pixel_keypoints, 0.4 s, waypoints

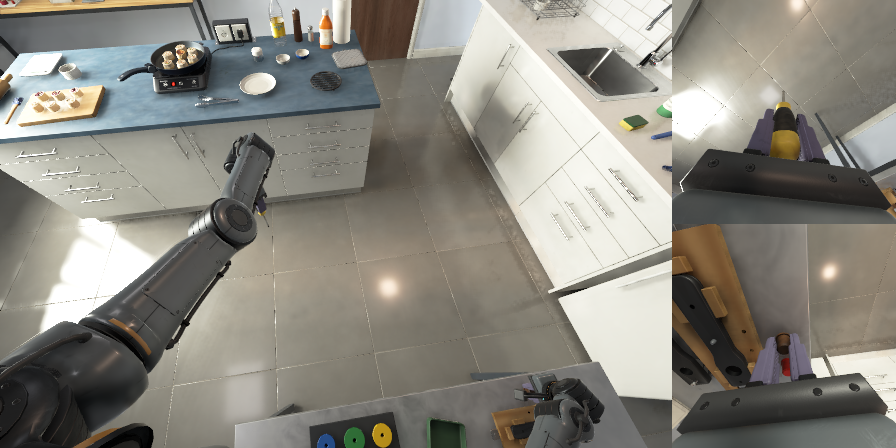R 582 497 784, 15 46 87, -17 -86 49, 19. L -270 -65 923, 1 52 86, 70 61 -37, 30. Base. Camera 962, 0 -50 -87

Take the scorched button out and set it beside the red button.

R714754508697764501687731512 L412438499424473506420468494 B500500500
